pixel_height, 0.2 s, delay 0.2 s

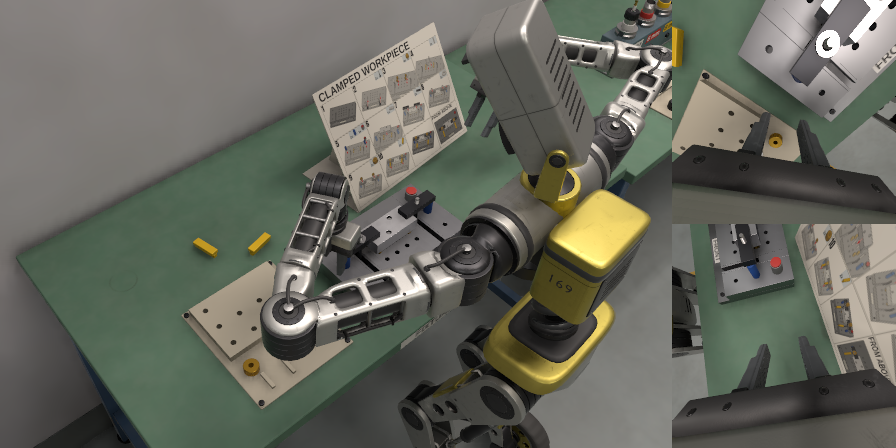R 337 1035 1265, -38 86 -33, -65 0 76, 41. L -7 1080 885, 0 100 0, 90 0 -43, 38. Base. Camera 1185, 0 74 68, 100 -1 0

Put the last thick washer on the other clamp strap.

R477126150500500500500 L301298082499458500500 B500500500
